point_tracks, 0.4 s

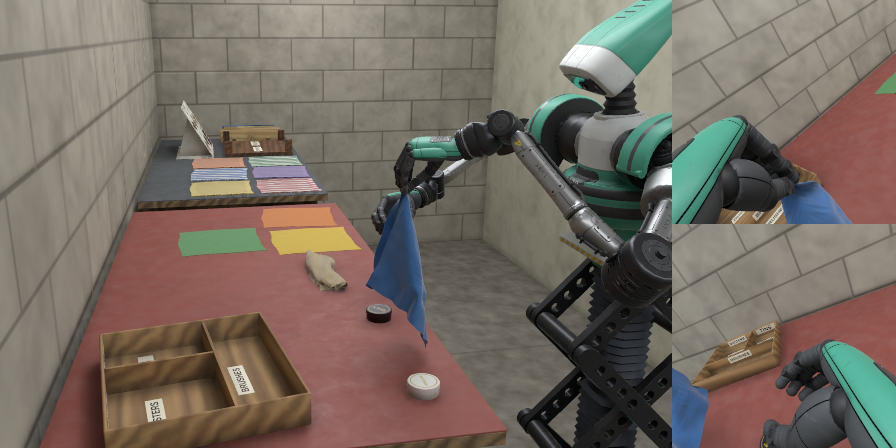R 143 -1 1613, -9 66 -74, -99 -13 1, 34, tips 15 22 124, 21 71 125, 4 72 125, -12 72 121, -28 74 109. L 141 -77 1300, -38 77 51, 88 48 -7, 0, tips 12 -43 124, 21 -47 125, 3 -51 126, -13 -47 122, -27 -49 109. Base. Camera 641, 0 -96 -28
0: (395.2, 191.7, 1.702)
1: (404.9, 224.3, 1.612)
2: (382.8, 221.3, 1.613)
3: (0.015, 0.022, 0.124)
4: (0.021, 0.071, 0.125)
5: (0.004, 0.072, 0.125)
6: (-0.012, 0.072, 0.121)
7: (-0.028, 0.074, 0.109)
10: (435.3, 131.9, 1.239)
11: (411.7, 186.1, 1.299)
12: (402.6, 181.2, 1.301)
13: (0.012, -0.043, 0.124)
14: (0.021, -0.047, 0.125)
15: (0.003, -0.051, 0.126)
16: (-0.013, -0.047, 0.122)
17: (-0.027, -0.049, 0.109)
base: (0.000, 0.000, 0.000)

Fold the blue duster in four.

0: (400.8, 198.7, 1.687)
1: (408.7, 226.3, 1.586)
2: (386.0, 224.3, 1.592)
3: (0.015, 0.023, 0.124)
4: (0.021, 0.072, 0.125)
5: (0.004, 0.071, 0.125)
10: (430.8, 114.6, 1.225)
11: (408.9, 169.9, 1.289)
12: (399.9, 165.0, 1.292)
13: (0.018, -0.069, 0.112)
14: (0.019, -0.033, 0.117)
15: (0.005, -0.041, 0.121)
16: (-0.013, -0.048, 0.121)
